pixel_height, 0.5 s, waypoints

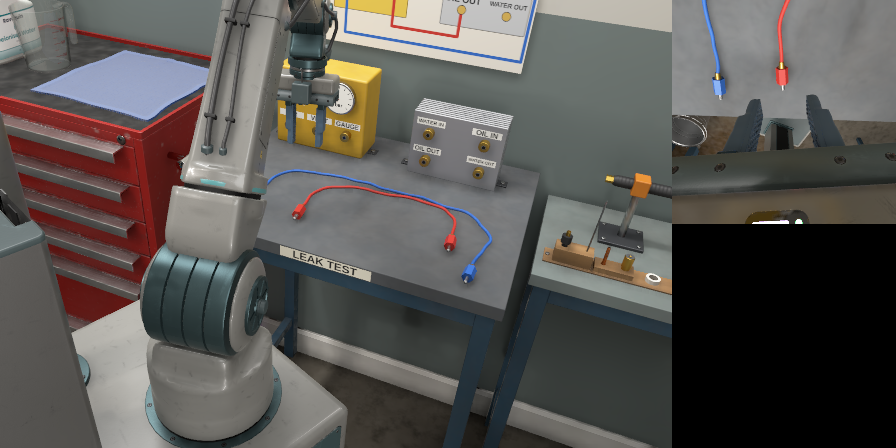R -31 498 1018, 0 99 -11, 97 -3 -23, 42. Base. Camera 654, 3 56 83, 100 -5 0

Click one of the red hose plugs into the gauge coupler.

R307161101455503516500 B500500500
